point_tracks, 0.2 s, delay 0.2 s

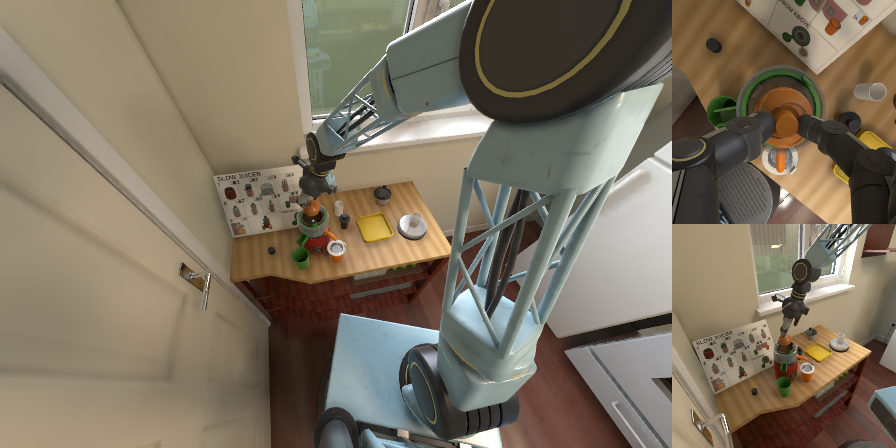R -91 -91 820, -24 39 89, 64 -63 44, 15, tips 0 -19 175, 30 100 175, 0 20 177, -30 100 174. Camera 920, 0 -59 -80
0: (315.4, 179.7, 0.713)
1: (306.8, 200.8, 0.812)
2: (313.4, 195.3, 0.828)
3: (0.000, -0.019, 0.175)
4: (0.030, 0.100, 0.175)
5: (0.000, 0.020, 0.177)
6: (-0.030, 0.100, 0.174)

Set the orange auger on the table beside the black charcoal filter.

0: (312.3, 178.1, 0.704)
1: (305.4, 198.5, 0.806)
2: (309.4, 195.3, 0.816)
3: (0.000, -0.002, 0.168)
4: (0.030, 0.099, 0.175)
5: (0.000, -0.008, 0.165)
6: (-0.030, 0.099, 0.175)
